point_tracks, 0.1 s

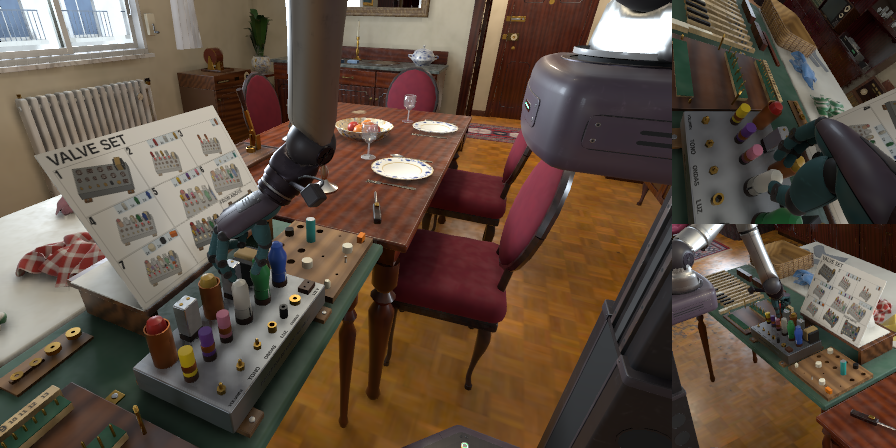R -154 76 627, -8 87 49, -93 12 -36, 24, tips 15 28 124, 24 66 125, 6 66 125, -10 40 66, -22 39 59. Base. Camera 558, 2 -87 -49
0: (239.2, 204.6, 0.568)
1: (255.5, 266.7, 0.635)
2: (229.0, 270.9, 0.620)
3: (0.015, 0.028, 0.124)
4: (0.024, 0.066, 0.125)
5: (0.006, 0.066, 0.125)
6: (-0.010, 0.040, 0.066)
7: (-0.022, 0.039, 0.059)
base: (0.000, 0.000, 0.000)

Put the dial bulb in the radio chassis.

0: (279.4, 191.3, 0.611)
1: (284.4, 249.8, 0.681)
2: (261.4, 253.8, 0.659)
3: (0.014, 0.028, 0.124)
4: (0.024, 0.065, 0.125)
7: (-0.021, 0.039, 0.059)
